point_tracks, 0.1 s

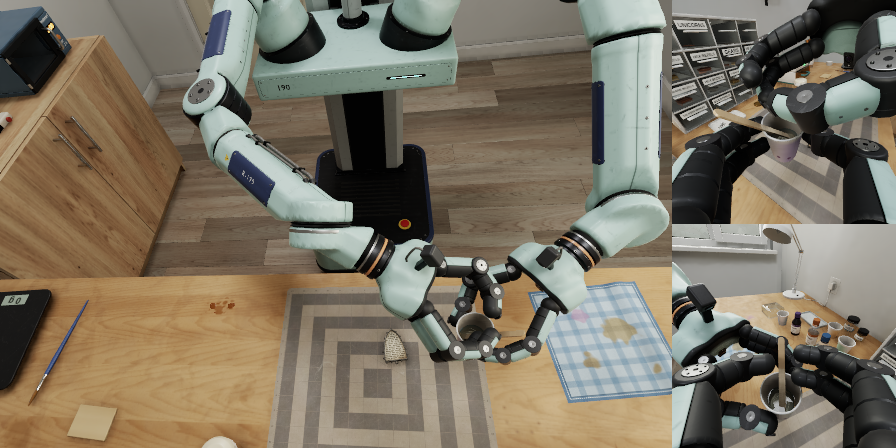R 218 143 542, 86 51 1, -45 77 -46, 19, tips 0 -22 158, 15 20 160, -15 20 160. L 212 166 596, -75 66 9, -51 -66 55, 41, tips 0 33 176, 15 -31 178, -15 -30 178. Camera 744, -14 -57 -81
0: (418.5, 281.9, 0.541)
1: (496.4, 313.8, 0.551)
2: (488.9, 338.9, 0.533)
3: (0.000, -0.022, 0.158)
4: (0.015, 0.020, 0.160)
5: (-0.015, 0.020, 0.160)
10: (537.2, 281.7, 0.586)
11: (460.8, 316.6, 0.613)
12: (489.1, 349.0, 0.580)
13: (0.000, 0.033, 0.176)
14: (0.015, -0.031, 0.178)
15: (-0.015, -0.030, 0.178)

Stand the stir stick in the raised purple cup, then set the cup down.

0: (402.1, 272.2, 0.541)
1: (481.2, 300.9, 0.555)
2: (470.0, 334.3, 0.531)
3: (0.000, -0.030, 0.158)
4: (0.015, 0.029, 0.160)
5: (-0.015, 0.029, 0.160)
10: (534.5, 282.9, 0.589)
11: (460.9, 321.1, 0.613)
12: (488.3, 350.8, 0.582)
13: (0.000, 0.031, 0.176)
14: (0.015, -0.029, 0.178)
15: (-0.015, -0.029, 0.178)
